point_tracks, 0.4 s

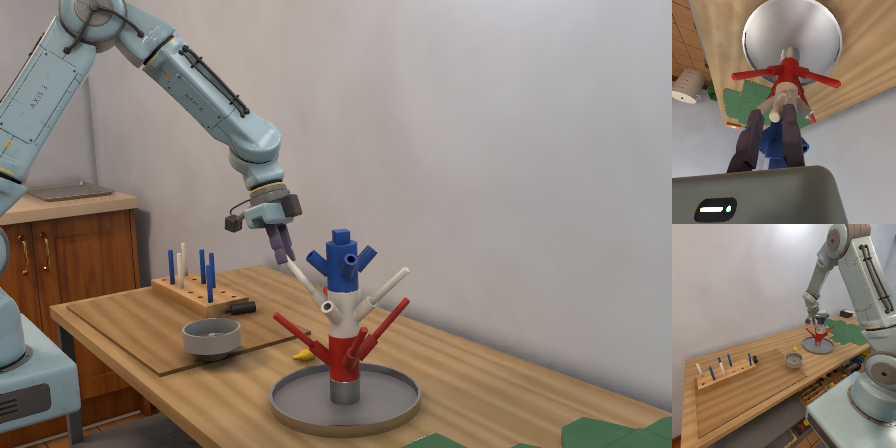R -81 52 1201, 30 95 -8, 32 -1 95, 23. Base. Camera 521, -3 -98 -20
0: (266.1, 186.5, 1.211)
1: (281.6, 255.0, 1.181)
2: (291.5, 253.6, 1.222)
base: (0.000, 0.000, 0.000)

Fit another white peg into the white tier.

0: (251.7, 157.8, 1.245)
1: (264.4, 224.9, 1.220)
2: (275.2, 223.5, 1.260)
